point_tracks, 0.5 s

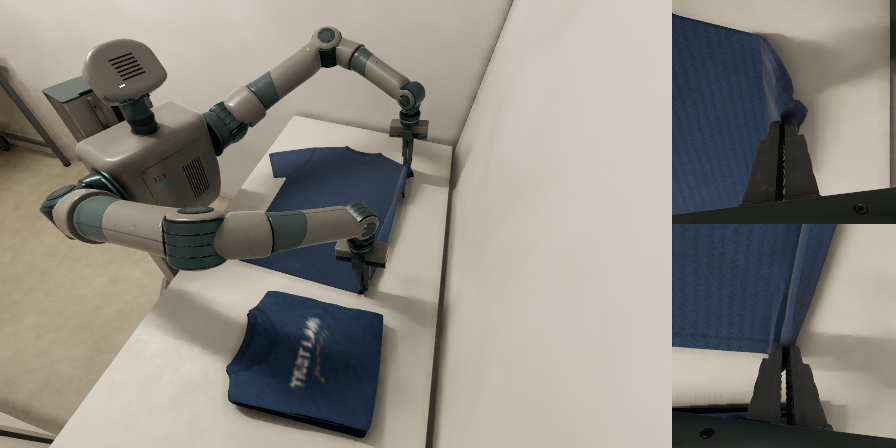R 81 167 898, 11 68 72, 95 14 -27, 6. L 270 -235 1187, 11 68 72, 95 14 -28, 3. Base. Camera 839, 4 -65 -76
0: (361.2, 256.0, 0.811)
1: (358.8, 280.4, 0.901)
2: (367.5, 282.1, 0.894)
10: (407.6, 133.2, 1.100)
11: (409.0, 161.5, 1.184)
12: (402.8, 161.0, 1.190)
base: (0.000, 0.000, 0.000)

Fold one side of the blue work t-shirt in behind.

0: (344.4, 250.8, 0.815)
1: (348.7, 276.7, 0.902)
2: (357.8, 277.8, 0.892)
10: (384.0, 125.9, 1.106)
11: (390.8, 154.3, 1.184)
12: (385.2, 154.5, 1.192)
